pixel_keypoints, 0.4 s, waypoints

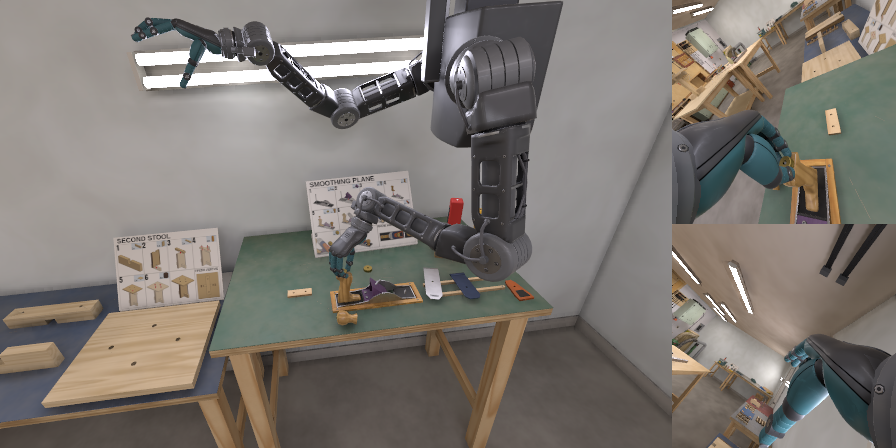R -392 -367 686, -74 67 5, -58 -61 -54, 96, tips 15 -12 123, 21 106 124, 4 106 125, -13 107 122. L 23 137 917, 6 88 47, 82 -31 48, 14, tips 15 -33 124, 21 -62 126, 4 -61 125, -12 -57 122. Base. Camera 680, -5 -88 -47

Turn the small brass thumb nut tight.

R365200499t500500500i500500500m500500500r500500500 L504515497510567486503565510t501488497i499507498m500502499r500500500 B500500500
